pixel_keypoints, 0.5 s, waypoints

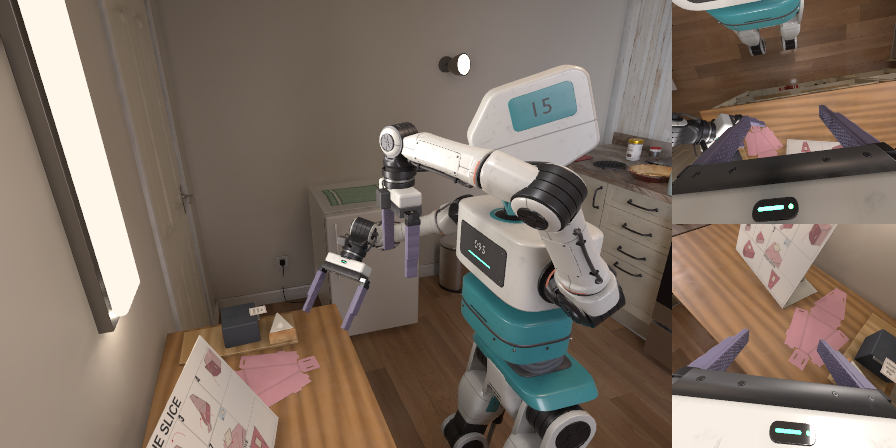R -27 248 1140, -40 90 -20, -76 -21 62, 128. L 139 72 933, 6 92 38, 22 36 -91, 128. Base. Camera 846, -6 -92 -38

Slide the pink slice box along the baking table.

R495584504491655515462634494 L562499519569593549548546515 B500500500
